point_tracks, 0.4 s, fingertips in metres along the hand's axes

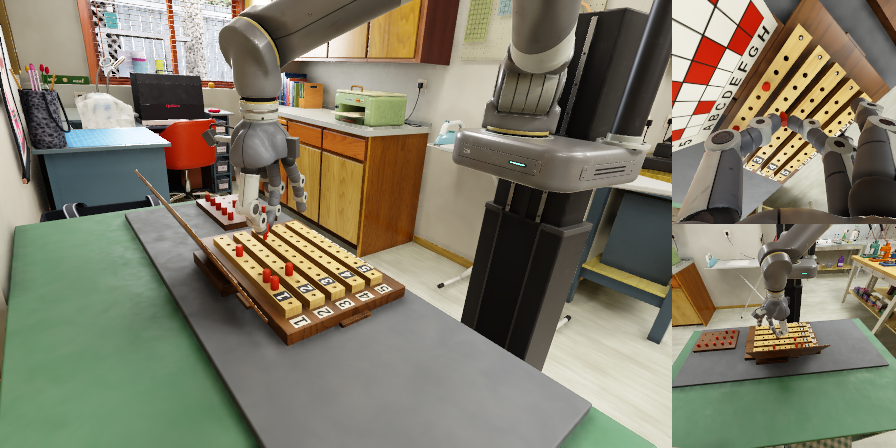R -126 -8 654, -4 90 44, 31 -41 86, 5, tips 0 -16 174, 30 96 176, 0 13 177, -30 95 176. Camera 362, 6 -93 -37
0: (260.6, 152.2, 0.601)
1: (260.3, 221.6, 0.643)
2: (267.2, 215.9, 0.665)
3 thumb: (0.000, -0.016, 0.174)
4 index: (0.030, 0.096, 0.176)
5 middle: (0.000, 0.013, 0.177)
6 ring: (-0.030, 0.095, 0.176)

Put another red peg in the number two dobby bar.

0: (262.2, 164.8, 0.599)
1: (262.8, 233.0, 0.643)
2: (268.2, 228.3, 0.660)
3 thumb: (0.000, 0.012, 0.159)
4 index: (0.030, 0.095, 0.176)
5 middle: (0.000, -0.029, 0.151)
